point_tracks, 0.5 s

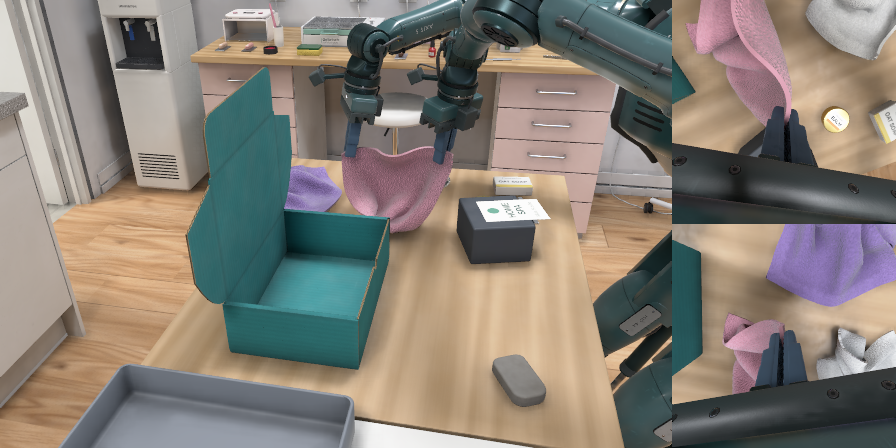R 28 -147 1197, -15 87 47, -16 -49 86, 3. L 199 -128 1139, -9 79 61, 78 -33 54, 3. Base. Camera 1411, -3 -87 -50
0: (359.2, 89.6, 1.141)
1: (350.2, 151.0, 1.187)
2: (348.1, 146.6, 1.206)
10: (453.7, 96.5, 1.066)
11: (444.6, 153.2, 1.145)
12: (436.2, 156.5, 1.133)
base: (0.000, 0.000, 0.000)

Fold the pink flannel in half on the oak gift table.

0: (357.9, 54.7, 1.104)
1: (348.6, 118.9, 1.153)
2: (349.3, 115.3, 1.172)
10: (455.4, 62.7, 1.016)
11: (447.1, 125.6, 1.092)
12: (439.1, 128.2, 1.082)
